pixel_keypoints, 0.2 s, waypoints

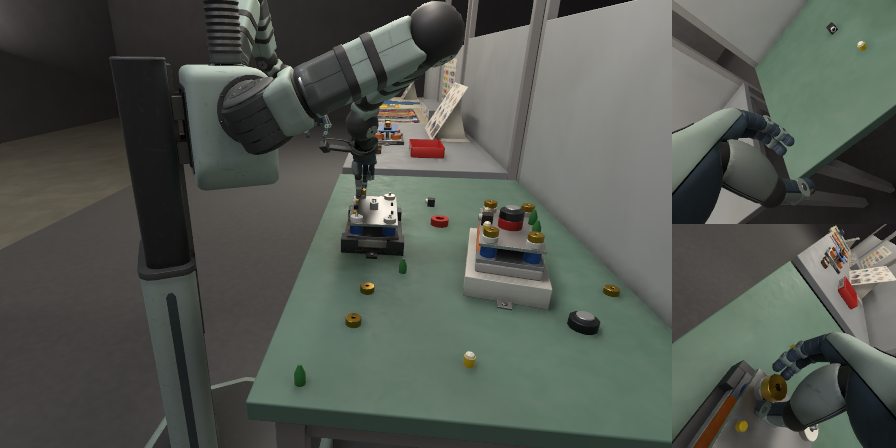R 61 -87 1057, -1 93 37, 19 -36 91, 33, tips 12 16 104, 20 62 106, 5 62 105, -8 34 55. L -65 -290 1361, 0 93 36, -100 1 -3, 37, tips 12 -15 105, 20 -64 105, 5 -64 105, -8 -34 55. Base. Camera 1248, 1 -93 -37

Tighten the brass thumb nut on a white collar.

R524376500527453497520442503t500499500i500500500m500500500r500500501 L478308500t500500500i500500500m500500500r500500499 B500500500
